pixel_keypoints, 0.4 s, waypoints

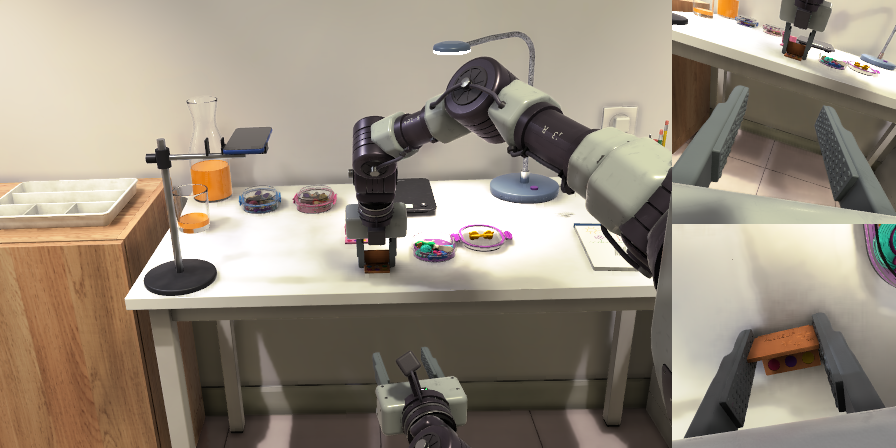R 80 77 1361, 5 73 68, 100 -3 -4, 48. L 94 194 1008, -14 -37 92, 99 -9 12, 60. Camera 1355, -4 -92 -39

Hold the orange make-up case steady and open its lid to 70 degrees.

R539489499520557499560555499 L584773500
